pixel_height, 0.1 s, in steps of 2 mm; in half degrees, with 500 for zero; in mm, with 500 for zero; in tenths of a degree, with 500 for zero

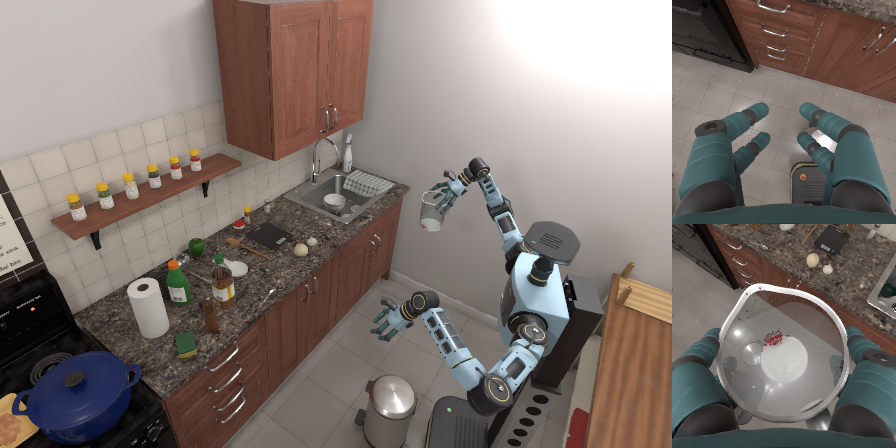R 485 856 1458, -65 76 0, -3 -2 100, 112, tips 19 -67 128, 19 67 129, -19 60 133, -19 -62 132. L 207 1051 906, -54 82 18, 32 0 95, 30, tips 19 23 131, 19 -23 131, -19 -23 131, -19 23 131. Base. Camera 2231, 3 57 82, 100 -6 0

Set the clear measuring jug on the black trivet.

R436200687500500500490t499519505i501470505m501441496r502561497 L378328590500500500499t500500500i500500501m500500501r500500500 B501561476
